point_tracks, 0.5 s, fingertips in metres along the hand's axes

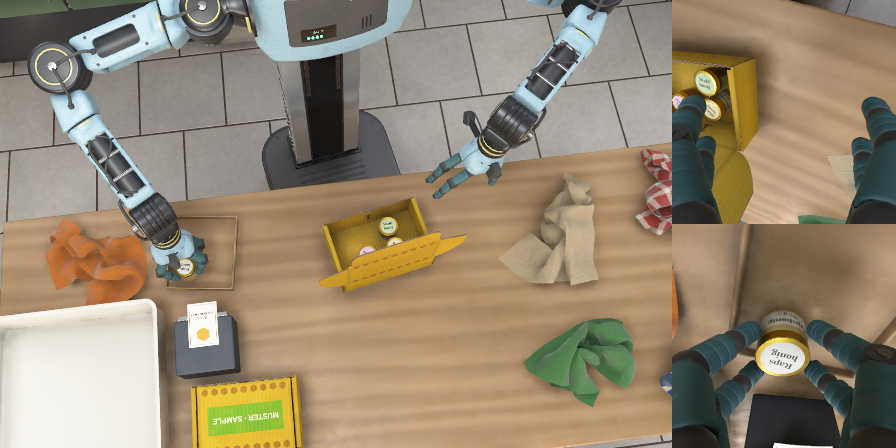R -325 90 1420, 7 48 87, 95 -29 8, 33, tips 18 -24 131, 19 25 131, -19 24 131, -19 -24 132. L 261 -91 1362, -23 42 88, 91 -22 34, 112, tips 19 66 131, 19 -66 131, -19 -66 132, -19 66 131. Base. Camera 1411, -2 -33 -94
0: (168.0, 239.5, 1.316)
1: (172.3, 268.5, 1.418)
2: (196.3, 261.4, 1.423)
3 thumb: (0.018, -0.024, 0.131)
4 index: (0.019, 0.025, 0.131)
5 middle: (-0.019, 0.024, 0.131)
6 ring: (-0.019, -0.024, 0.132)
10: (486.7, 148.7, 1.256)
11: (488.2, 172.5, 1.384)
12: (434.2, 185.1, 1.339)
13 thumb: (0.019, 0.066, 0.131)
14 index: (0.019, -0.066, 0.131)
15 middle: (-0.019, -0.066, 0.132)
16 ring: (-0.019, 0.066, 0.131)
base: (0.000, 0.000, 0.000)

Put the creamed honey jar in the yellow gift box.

0: (168.8, 240.3, 1.321)
1: (179.3, 267.4, 1.424)
2: (190.4, 264.1, 1.426)
3 thumb: (0.018, -0.012, 0.128)
4 index: (0.019, 0.007, 0.126)
5 middle: (-0.019, 0.006, 0.125)
6 ring: (-0.019, -0.005, 0.126)
10: (486.8, 148.8, 1.256)
11: (488.2, 172.6, 1.384)
12: (434.2, 185.2, 1.339)
16 ring: (-0.019, 0.066, 0.132)
